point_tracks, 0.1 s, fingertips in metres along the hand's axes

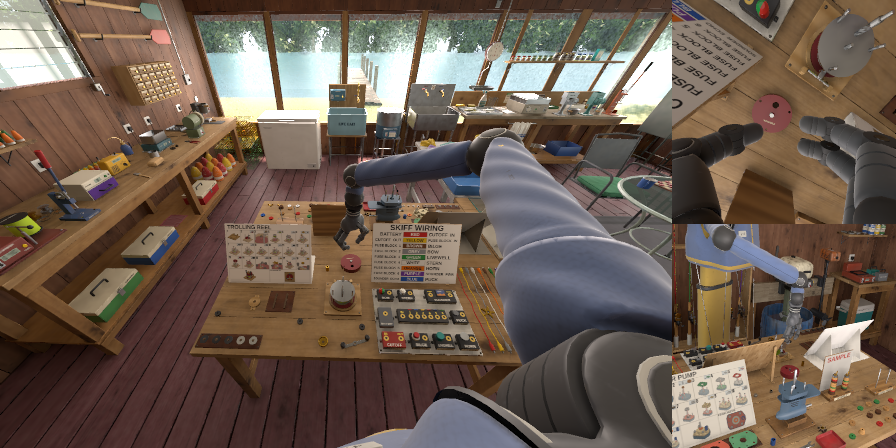R 72 98 1064, -1 79 62, -88 29 -37, 42, tips 0 -37 162, 15 27 160, -15 28 160. Base. Camera 938, 0 -77 -64
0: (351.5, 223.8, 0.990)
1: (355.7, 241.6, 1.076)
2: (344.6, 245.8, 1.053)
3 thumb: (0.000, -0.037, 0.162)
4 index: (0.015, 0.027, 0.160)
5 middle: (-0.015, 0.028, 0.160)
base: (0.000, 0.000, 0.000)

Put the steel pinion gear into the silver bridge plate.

0: (353.1, 217.7, 1.026)
1: (355.9, 235.5, 1.111)
2: (347.7, 239.3, 1.088)
3 thumb: (0.000, -0.030, 0.158)
4 index: (0.015, 0.022, 0.160)
5 middle: (-0.015, 0.023, 0.160)
base: (0.000, 0.000, -0.001)
